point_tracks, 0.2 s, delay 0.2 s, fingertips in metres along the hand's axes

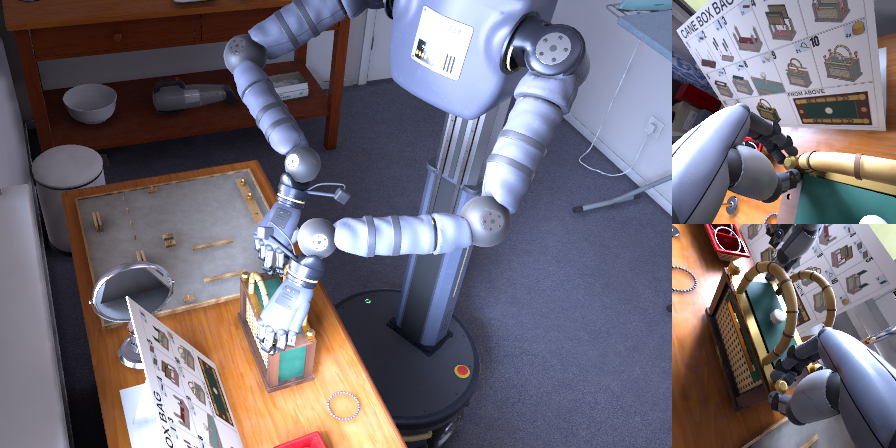R -116 88 1471, -9 74 67, -43 58 -70, 12, tips 15 33 124, 24 58 126, 6 62 125, -9 40 66, -21 39 59. L -116 221 1321, -9 74 67, 50 -54 67, 12, tips 15 -31 125, 24 -58 126, 6 -58 126, -10 -41 66, -22 -39 60. Base. Camera 1202, 9 -74 -67
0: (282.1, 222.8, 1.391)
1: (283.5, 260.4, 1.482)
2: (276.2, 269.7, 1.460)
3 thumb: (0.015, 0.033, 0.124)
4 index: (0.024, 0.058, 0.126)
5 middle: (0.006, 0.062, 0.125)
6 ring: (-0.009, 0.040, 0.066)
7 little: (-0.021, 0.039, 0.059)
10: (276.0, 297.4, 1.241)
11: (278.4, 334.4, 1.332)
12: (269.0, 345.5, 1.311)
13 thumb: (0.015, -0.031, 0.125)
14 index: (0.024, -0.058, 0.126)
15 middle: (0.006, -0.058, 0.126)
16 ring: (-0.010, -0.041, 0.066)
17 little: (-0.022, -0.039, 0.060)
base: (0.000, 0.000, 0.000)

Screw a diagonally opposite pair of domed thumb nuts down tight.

0: (281.6, 222.8, 1.391)
1: (283.2, 263.0, 1.476)
2: (275.8, 267.1, 1.465)
3 thumb: (0.015, 0.041, 0.121)
4 index: (0.023, 0.055, 0.124)
5 middle: (0.006, 0.056, 0.123)
6 ring: (-0.009, 0.040, 0.063)
7 little: (-0.021, 0.039, 0.057)
10: (275.9, 297.5, 1.242)
11: (278.6, 337.7, 1.327)
12: (269.3, 341.8, 1.318)
13 thumb: (0.016, -0.046, 0.120)
14 index: (0.023, -0.052, 0.123)
15 middle: (0.006, -0.054, 0.124)
16 ring: (-0.010, -0.041, 0.061)
17 little: (-0.021, -0.039, 0.057)
